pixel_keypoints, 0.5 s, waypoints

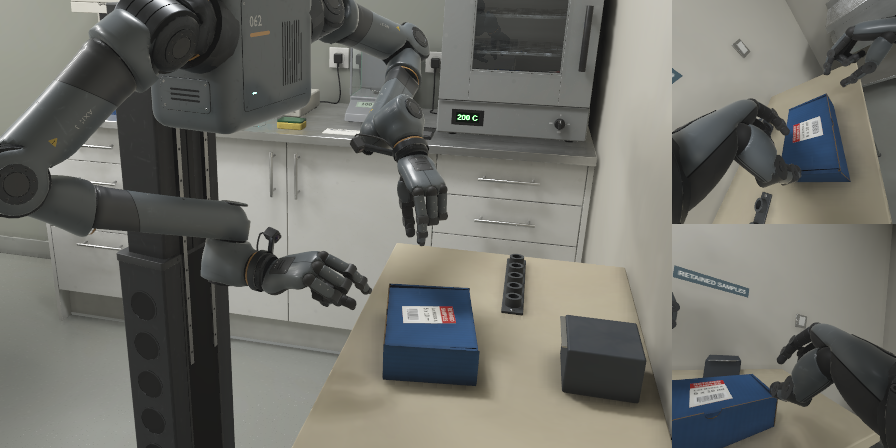R 27 112 1112, 83 55 10, 38 -41 -83, 16, tips 17 24 124, 26 69 125, 6 44 75, -13 41 67. L 144 15 1263, 5 98 19, -31 -17 93, 31, tips 17 -13 123, 26 -79 125, 6 -44 75, -13 -40 67. Base. Camera 613, 1 -94 -35

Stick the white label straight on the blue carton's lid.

done
